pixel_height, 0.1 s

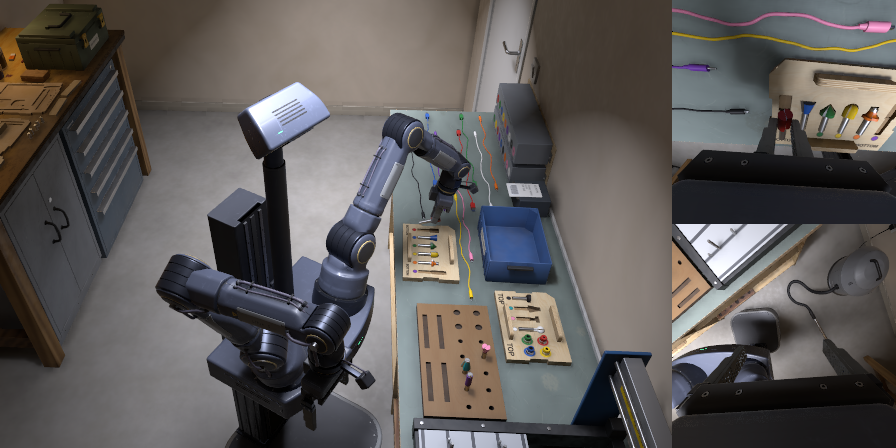R -18 1068 685, 0 100 0, -52 0 -85, 110. L 330 1348 1569, -21 98 2, -9 0 -100, 19. Base. Camera 1426, 0 66 75, 100 0 0

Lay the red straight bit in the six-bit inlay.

R327400358500500500500 L433219065500500501494 B500500500
